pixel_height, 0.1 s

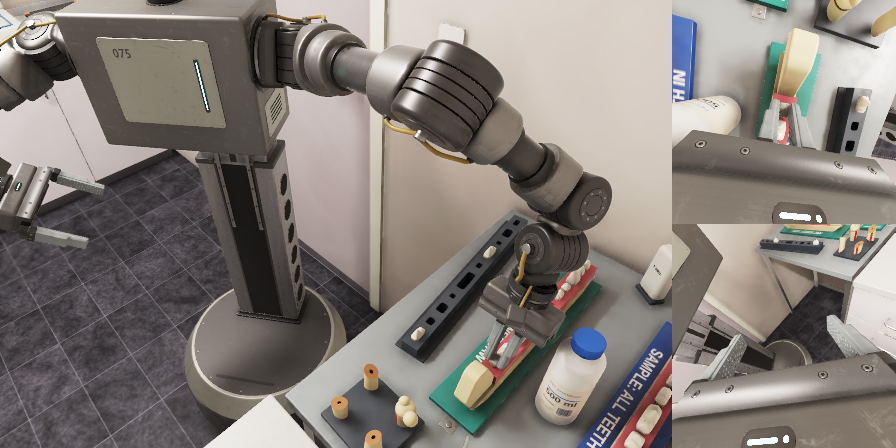R -451 512 624, 84 52 15, 8 15 -99, 110. L 228 684 434, -25 94 -22, -67 0 74, 14. Base. Camera 764, -3 66 75, 100 5 0

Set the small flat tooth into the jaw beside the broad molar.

R087213252 L496358071500500500486 B500500500
